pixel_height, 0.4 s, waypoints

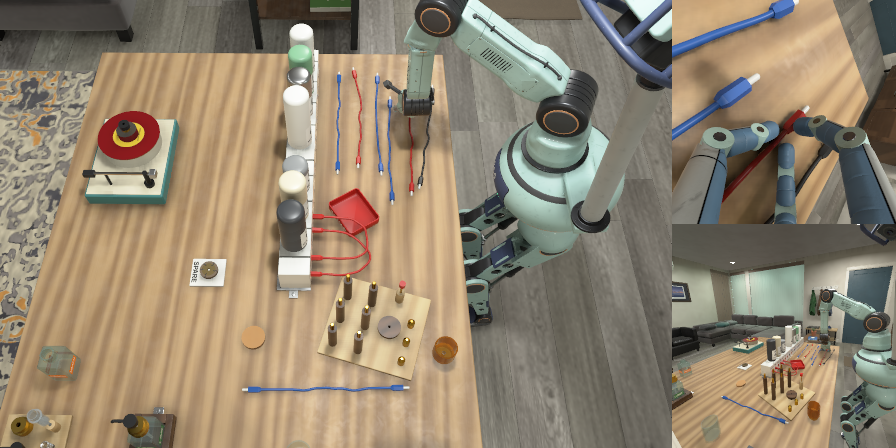R 224 1451 1283, 4 73 68, 89 -33 30, 19, tips 0 -14 145, 17 10 147, -15 11 146. Base. Camera 1469, 0 87 50, 100 0 0

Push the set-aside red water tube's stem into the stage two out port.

R409101011500500499490t500504502i494497500m503495501 B500500500
